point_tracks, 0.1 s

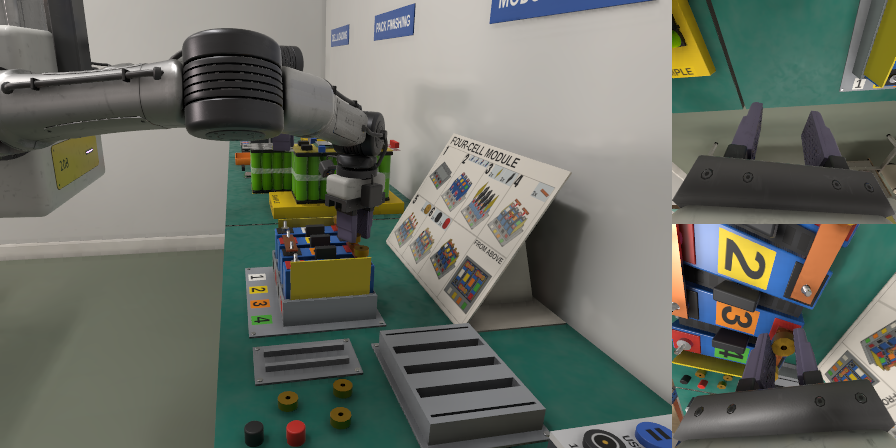R 32 13 849, -3 95 32, 74 -20 64, 24. L -119 -184 1095, -2 95 32, -6 32 -95, 46. Base. Camera 1164, 2 -95 -32
0: (356.1, 163.6, 0.811)
1: (344.2, 233.2, 0.835)
2: (361.8, 228.1, 0.863)
10: (281.7, 87.5, 1.057)
11: (280.2, 144.6, 1.063)
12: (284.8, 140.0, 1.126)
base: (0.000, 0.000, 0.000)

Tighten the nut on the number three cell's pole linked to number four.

0: (356.1, 163.4, 0.812)
1: (343.6, 230.9, 0.846)
2: (363.6, 229.9, 0.854)
10: (281.9, 87.4, 1.057)
11: (280.4, 144.4, 1.063)
12: (285.1, 139.9, 1.126)
